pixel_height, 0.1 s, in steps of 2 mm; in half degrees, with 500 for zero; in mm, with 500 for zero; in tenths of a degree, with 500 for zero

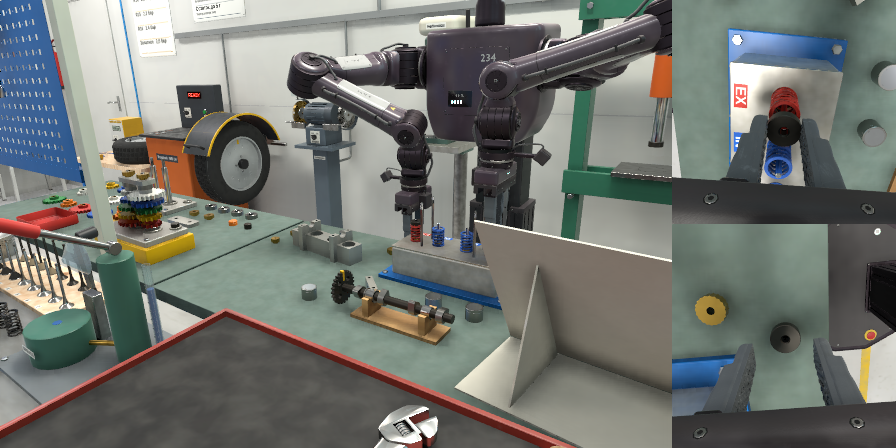R 181 455 1224, 0 100 0, 62 0 78, 44. L 309 346 974, 0 100 0, -61 0 -79, 25. Base. Camera 1360, -2 32 95, 100 5 0

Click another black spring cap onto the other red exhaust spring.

R413233452 L492222506500501500475 B500500500
